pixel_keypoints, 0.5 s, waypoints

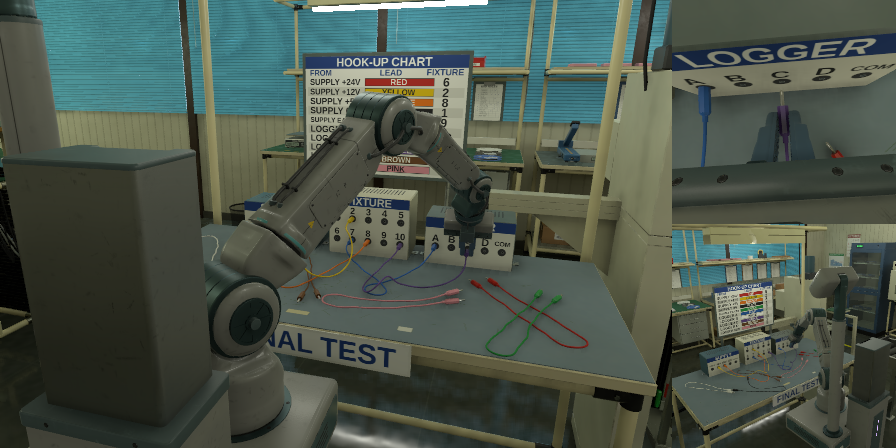R 330 66 1224, 15 69 70, 95 9 -29, 10. Base. Camera 466, 0 -96 -28

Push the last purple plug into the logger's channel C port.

R631489502625538501633539503 B500500500
